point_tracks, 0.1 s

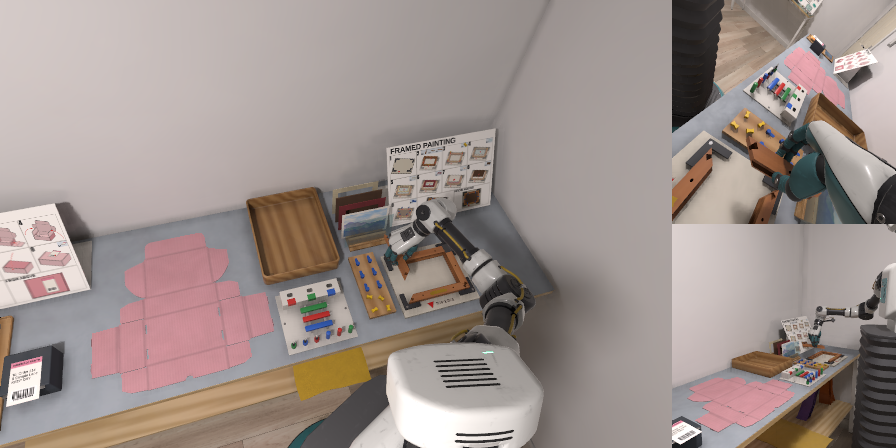R 203 111 1354, 1 56 83, -95 26 -17, 19, tips 14 30 124, 23 63 125, 7 64 124, -10 43 56, -22 42 51. Base. Camera 1292, 6 -57 -82
0: (404.2, 238.1, 1.254)
1: (405.0, 256.4, 1.357)
2: (393.6, 259.8, 1.351)
3: (0.014, 0.030, 0.124)
4: (0.023, 0.063, 0.125)
5: (0.007, 0.064, 0.124)
6: (-0.010, 0.043, 0.056)
7: (-0.022, 0.042, 0.051)
base: (0.000, 0.000, 0.000)

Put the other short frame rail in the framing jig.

0: (406.6, 247.8, 1.269)
1: (405.1, 265.7, 1.371)
2: (398.0, 267.6, 1.367)
3: (0.016, 0.048, 0.118)
4: (0.022, 0.055, 0.122)
5: (0.006, 0.054, 0.120)
6: (-0.011, 0.043, 0.055)
7: (-0.022, 0.042, 0.050)
